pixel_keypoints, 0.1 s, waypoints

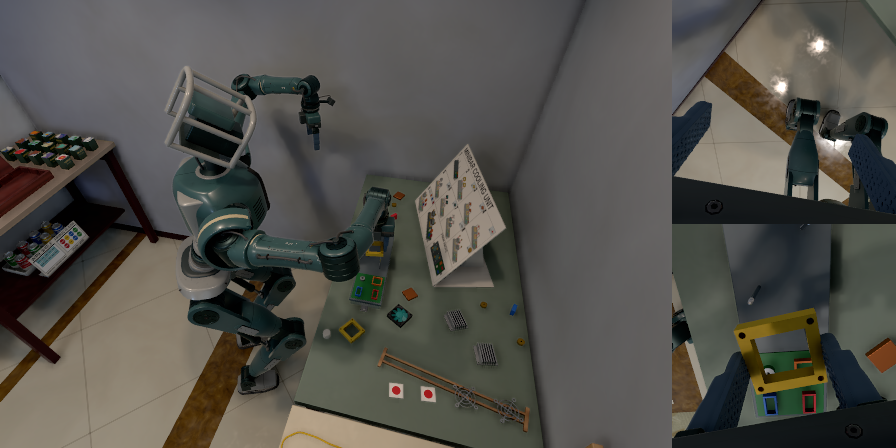R 129 76 1196, 2 73 69, 100 4 -8, 56. L -89 -331 1401, 3 72 69, 27 66 -70, 110. Base. Camera 1011, -2 -72 -69

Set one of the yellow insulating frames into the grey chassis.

R542474528531513527551516525 L474329500480385500473360500 B500500501
